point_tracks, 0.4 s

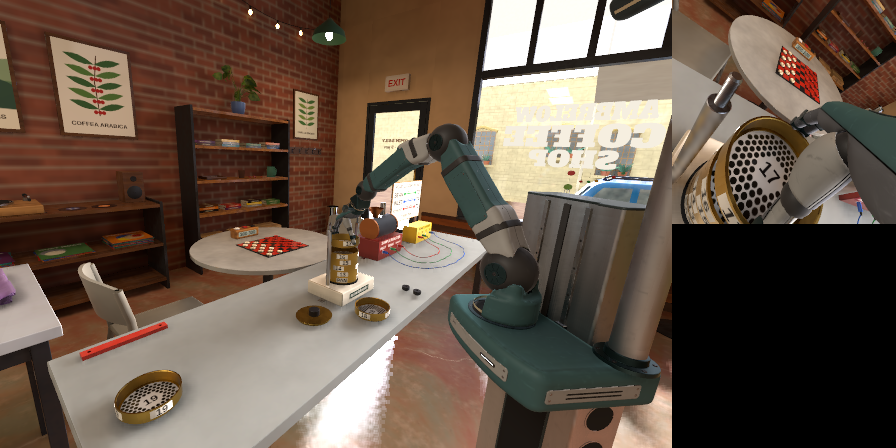R 29 60 1197, -4 98 21, -54 -20 82, 96, tips 16 -26 116, 21 111 121, 4 109 125. Base. Camera 550, 4 -97 -22
0: (343.4, 208.4, 1.171)
1: (350.5, 241.6, 1.150)
2: (334.4, 234.6, 1.245)
3: (0.016, -0.026, 0.116)
4: (0.021, 0.111, 0.121)
5: (0.004, 0.109, 0.125)
base: (0.000, 0.000, 0.000)

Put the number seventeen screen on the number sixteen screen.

0: (342.5, 212.4, 1.180)
1: (350.3, 245.1, 1.153)
2: (334.2, 239.1, 1.249)
3: (0.014, -0.014, 0.120)
4: (0.019, 0.084, 0.126)
5: (0.005, 0.089, 0.127)
